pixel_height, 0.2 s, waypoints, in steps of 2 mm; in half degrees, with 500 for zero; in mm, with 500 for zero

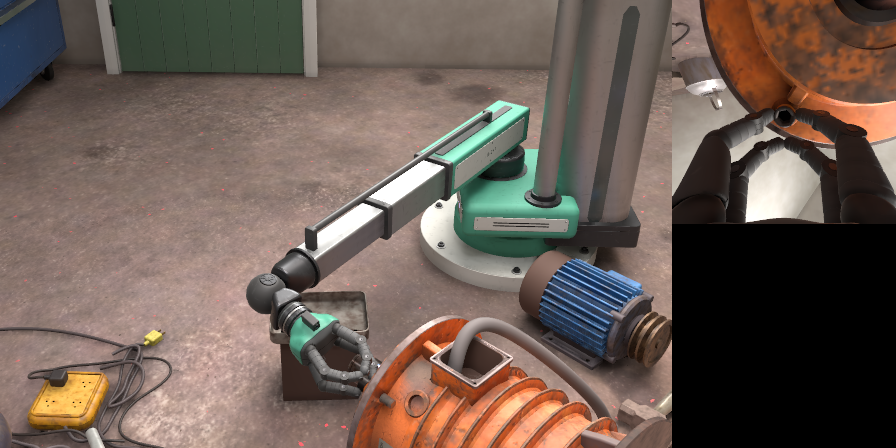R 34 884 992, 67 18 -72, 73 -26 63, 21, tips 19 -17 146, 18 20 146, -18 7 144, -18 -7 143. Camera 1184, 0 51 86, 100 1 0

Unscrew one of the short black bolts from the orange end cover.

R360377150500500499507t500497500i500503500m500505500r500495500
